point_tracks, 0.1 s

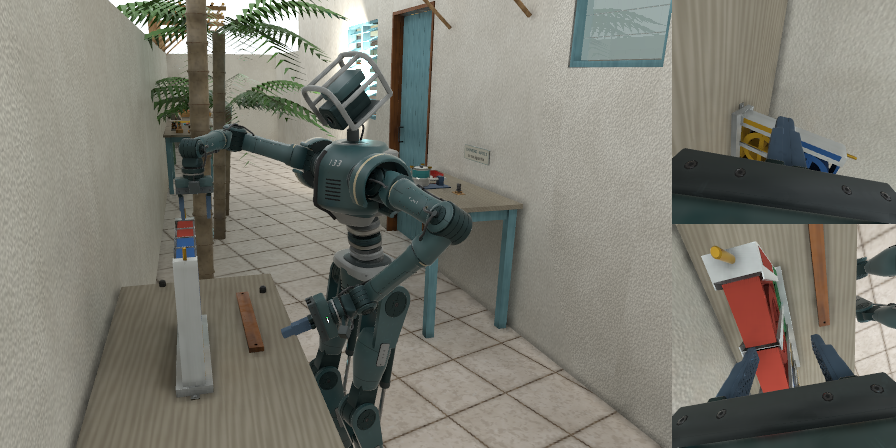R -440 -28 1716, 0 96 27, 96 -7 27, 67. L -124 272 1368, -92 38 -10, -33 -89 -32, 0. Base. Camera 865, 0 -96 -27
0: (192.5, 176.4, 1.684)
1: (180.7, 214.9, 1.704)
2: (209.1, 213.1, 1.727)
10: (329.8, 312.6, 1.379)
11: (284.2, 328.0, 1.365)
12: (287.1, 334.6, 1.371)
base: (0.000, 0.000, 0.000)

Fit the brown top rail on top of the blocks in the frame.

0: (202.9, 175.4, 1.741)
1: (191.4, 212.8, 1.761)
2: (218.7, 210.9, 1.786)
10: (329.9, 312.6, 1.379)
11: (284.3, 328.0, 1.365)
12: (287.1, 334.6, 1.371)
